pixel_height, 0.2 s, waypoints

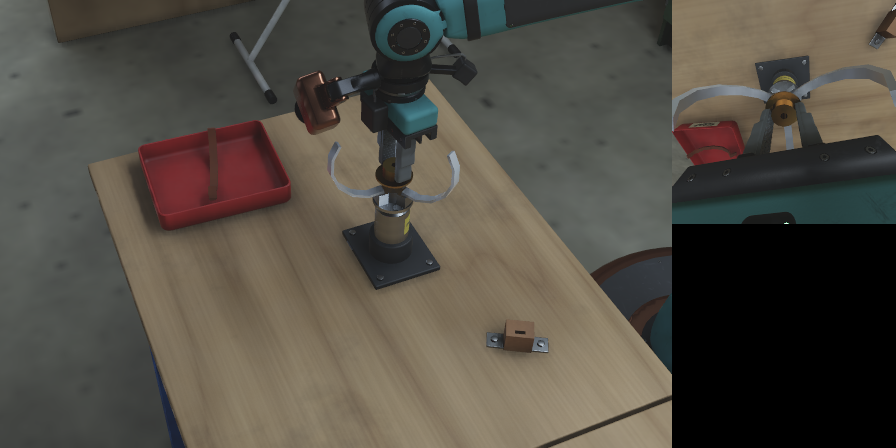R 75 821 952, 0 100 0, 47 0 -88, 30. Camera 988, 0 70 71, 100 0 0

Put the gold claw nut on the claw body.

R394166160500500500470
